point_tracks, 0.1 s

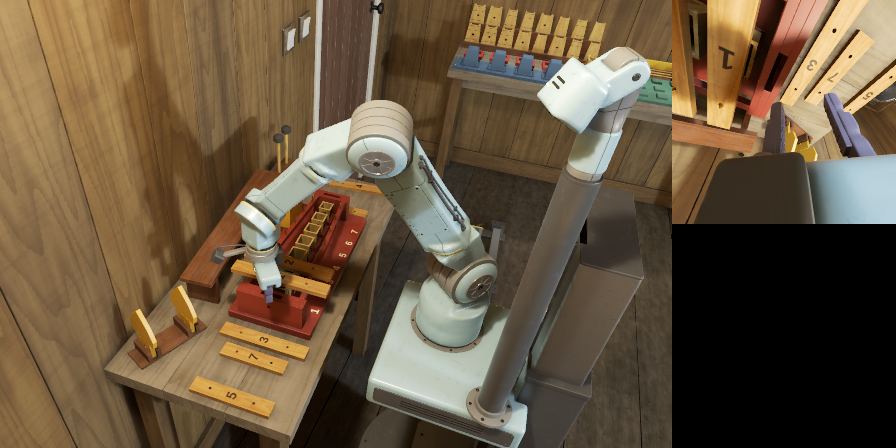R -160 130 1171, -5 78 62, 34 60 -73, 40. Base. Camera 979, 5 -78 -62
0: (260.5, 240.3, 1.097)
1: (259.2, 272.8, 1.193)
2: (265.7, 291.3, 1.149)
base: (0.000, 0.000, 0.000)

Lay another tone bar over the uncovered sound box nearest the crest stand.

0: (258.5, 246.5, 1.094)
1: (260.8, 278.1, 1.192)
2: (260.1, 297.7, 1.145)
